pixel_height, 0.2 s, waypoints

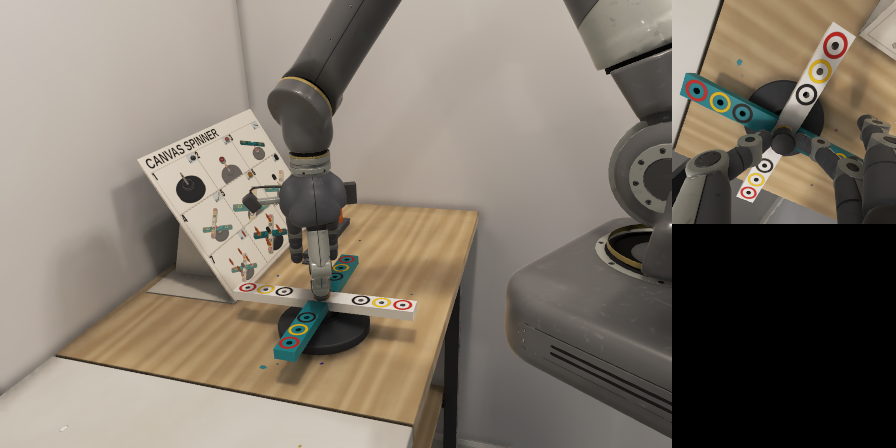R -53 414 772, -1 100 -1, -12 1 99, 25, tips 0 -27 176, 30 99 175, 0 22 178, -30 98 175. Base. Camera 508, -2 39 92, 100 6 0

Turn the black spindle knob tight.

R319276095500555500485t500510497i500500500m500487495r500500500 B500500500
